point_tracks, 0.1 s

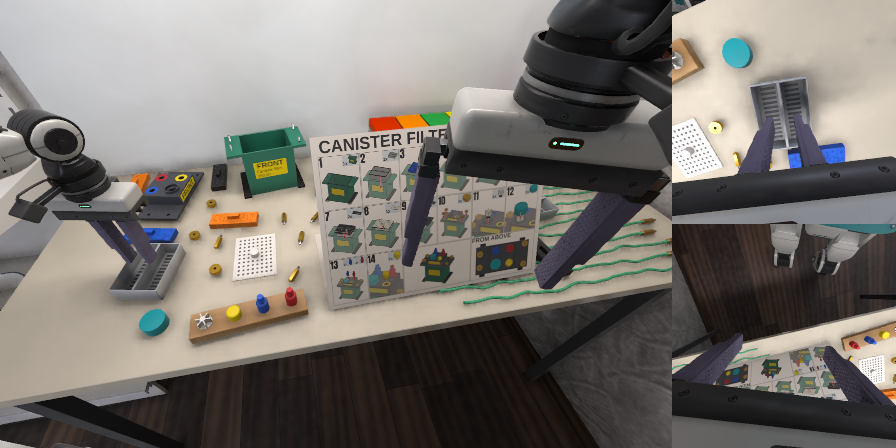R 148 40 303, 0 71 71, -98 -15 14, 128. L -393 62 575, 0 71 71, -100 -1 1, 30. Base. Head 12 45. Camera 516, 0 -71 -71
0: (530.3, 164.4, 0.218)
1: (551.4, 273.1, 0.293)
2: (404.2, 249.8, 0.314)
10: (104.4, 209.8, 0.490)
11: (126.1, 253.9, 0.575)
12: (151.0, 254.3, 0.574)
base: (0.000, 0.000, 0.000)
head: (0.205, 0.786)

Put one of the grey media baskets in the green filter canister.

10: (106.2, 211.6, 0.493)
11: (127.5, 255.3, 0.578)
12: (152.2, 255.6, 0.577)
